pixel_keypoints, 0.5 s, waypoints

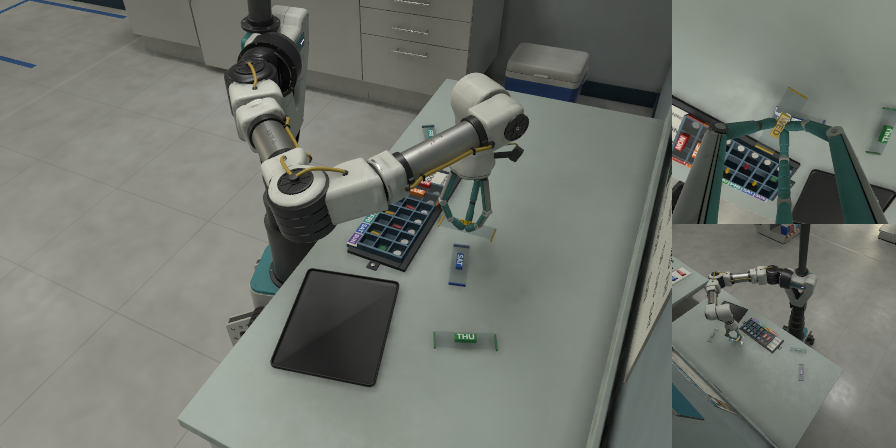R 268 1 1167, 8 74 67, -46 63 -63, 10, tips 0 -19 199, 6 4 200, -6 4 200. Base. Camera 1744, -7 -73 -68

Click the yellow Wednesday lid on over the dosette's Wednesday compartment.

R577378588577440579574448586t500505498i497496499m504495498 B500500500
